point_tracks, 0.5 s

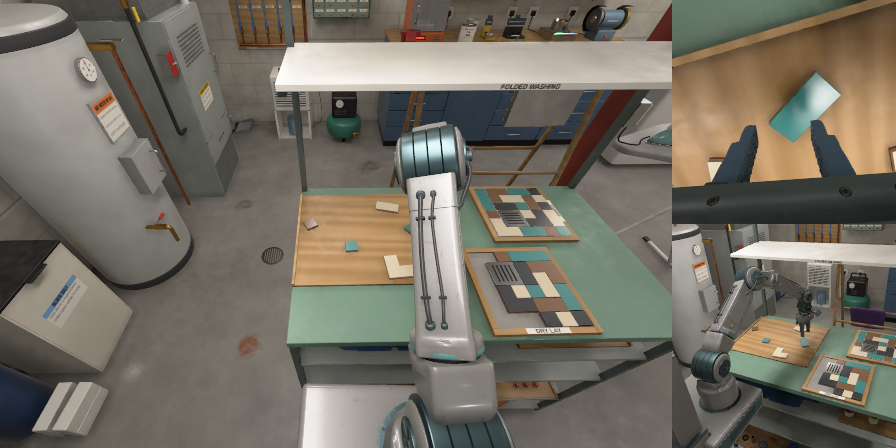R 262 -25 924, 0 69 72, -15 71 -69, 48. Base. Camera 717, 0 -69 -72
0: (425.3, 185.5, 0.837)
1: (416.5, 207.9, 0.947)
2: (417.3, 222.7, 0.900)
base: (0.000, 0.000, 0.000)

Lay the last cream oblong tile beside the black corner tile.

0: (397.2, 170.0, 0.898)
1: (392.6, 192.6, 1.008)
2: (390.9, 205.6, 0.962)
